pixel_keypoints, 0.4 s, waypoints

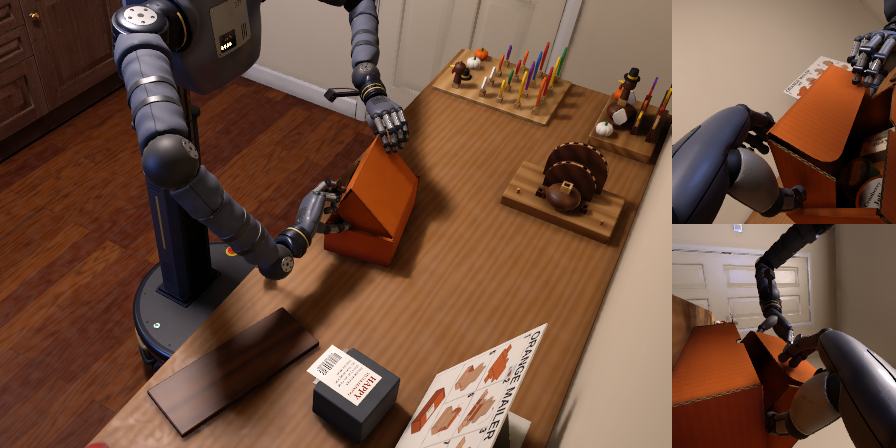R 12 -31 1508, 81 -5 58, -16 -97 15, 62, tips 11 12 125, 24 88 126, 6 90 125, -10 41 61, -21 40 55. L 120 -176 1616, 25 97 2, -11 1 99, 54, tips 15 -13 124, 20 -82 125, 4 -81 125, -12 -82 122, -28 -84 110. Base. Camera 1118, 6 -73 -68

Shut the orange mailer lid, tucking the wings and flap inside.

R460469510509507501503454516t504495500i500502500m500497500r500500500l500500499 L534315498547388501548389506t500500500i501501500m500500500r500500500l500500500 B500500500
